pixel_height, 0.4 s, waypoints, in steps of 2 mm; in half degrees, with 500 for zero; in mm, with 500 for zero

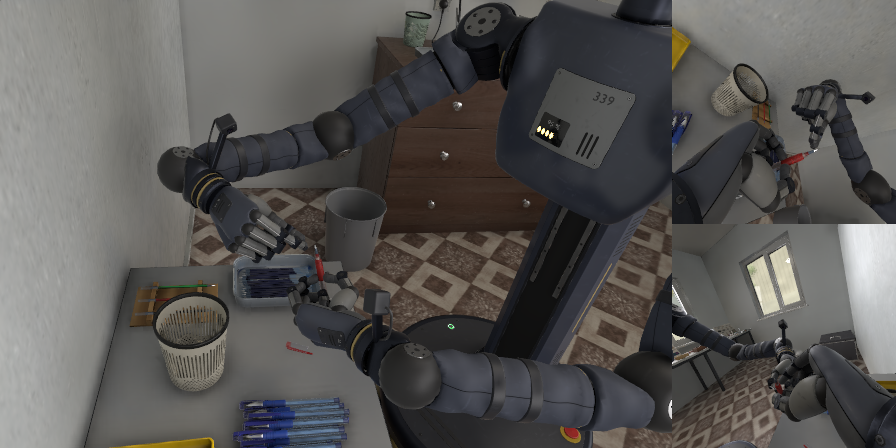R -12 433 559, 89 46 -3, 13 -31 -94, 6, tips 15 31 124, 16 62 126, 6 44 74, -10 40 66, -22 39 59. L 26 480 539, -2 3 100, 95 -32 3, 0, tips 18 -35 106, 19 -55 108, 6 -44 64, -10 -42 58, -21 -41 52. Camera 1263, 6 58 81, 99 -10 0

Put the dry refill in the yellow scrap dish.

R294234422498499493501t500499500i500500500m500500500r500500500l500500500 L319270392499503500501t501496499i501504498m500500500r500500500l500500500
